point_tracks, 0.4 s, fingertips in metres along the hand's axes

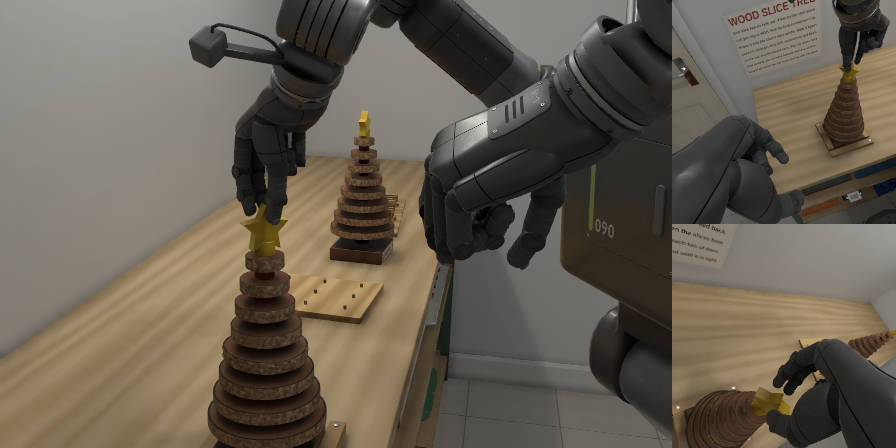R -74 -18 788, -1 96 28, -47 -25 84, 24, tips 15 27 124, 24 66 125, 6 66 126, -10 39 64, -21 38 58. L 102 17 526, 6 77 64, 99 5 -15, 20, tips 15 -22 124, 15 -71 126, 7 -43 74, -10 -40 66, -22 -39 60. Base. Camera 432, 1 -96 -27
0: (262.4, 89.3, 0.755)
1: (272.3, 210.5, 0.770)
2: (255.7, 200.7, 0.807)
3 thumb: (0.015, 0.027, 0.124)
4 index: (0.024, 0.066, 0.125)
5 middle: (0.006, 0.066, 0.126)
6 ring: (-0.010, 0.039, 0.064)
7 little: (-0.021, 0.038, 0.058)
10: (494.8, 96.8, 0.450)
11: (510.6, 249.4, 0.523)
12: (452.4, 246.0, 0.529)
13 thumb: (0.015, -0.022, 0.124)
14 index: (0.015, -0.071, 0.126)
15 middle: (0.007, -0.043, 0.074)
16 ring: (-0.010, -0.040, 0.066)
17 little: (-0.022, -0.039, 0.060)
base: (0.000, 0.000, 0.000)

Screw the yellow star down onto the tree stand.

0: (262.9, 79.4, 0.753)
1: (283.5, 198.4, 0.779)
2: (245.2, 194.2, 0.794)
6 ring: (-0.010, 0.040, 0.066)
7 little: (-0.021, 0.039, 0.059)
10: (495.6, 96.0, 0.450)
11: (511.4, 248.7, 0.524)
12: (453.1, 245.4, 0.530)
